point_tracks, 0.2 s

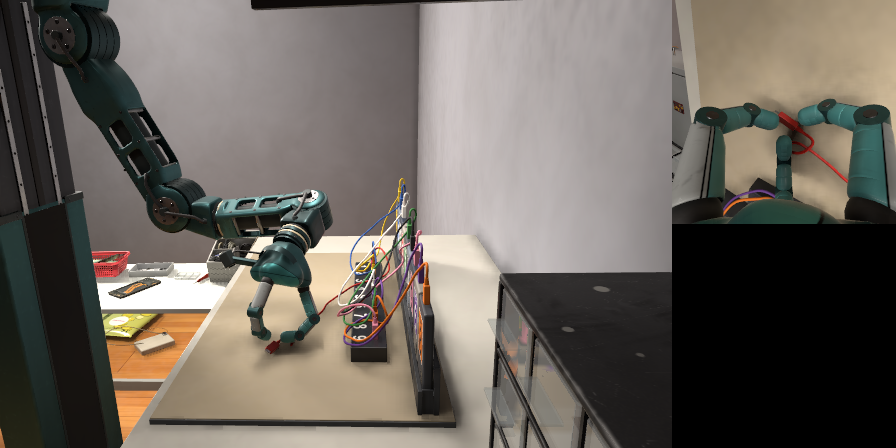R -107 189 839, -16 97 -15, 39 21 90, 26, tips 0 -15 135, 22 13 135, -20 12 135. Base. Camera 436, -3 -96 -27
0: (281.7, 266.9, 0.857)
1: (260.9, 340.6, 0.818)
2: (275.4, 340.7, 0.860)
3: (0.000, -0.015, 0.135)
4: (0.022, 0.013, 0.135)
5: (-0.020, 0.012, 0.135)
base: (0.000, 0.000, 0.000)

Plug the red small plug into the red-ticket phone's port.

0: (281.9, 272.7, 0.860)
1: (263.0, 346.4, 0.825)
2: (274.4, 346.2, 0.858)
3: (0.000, -0.012, 0.132)
4: (0.012, 0.007, 0.130)
5: (-0.012, 0.007, 0.131)
